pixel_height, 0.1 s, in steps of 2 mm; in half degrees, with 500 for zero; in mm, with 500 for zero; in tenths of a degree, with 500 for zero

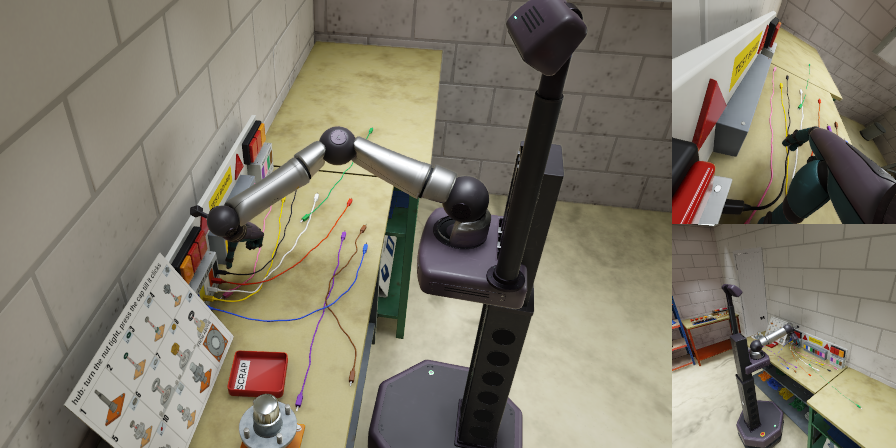R -261 1108 1274, -13 99 6, 45 0 89, 96, tips 15 -13 122, 24 101 125, 6 102 124, -10 40 66, -22 39 59. Base. Camera 2070, 0 62 78, 100 0 0

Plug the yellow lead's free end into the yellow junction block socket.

R255230487499542498494t500508502i500498501m500497501r500500500l501500500 B500500500
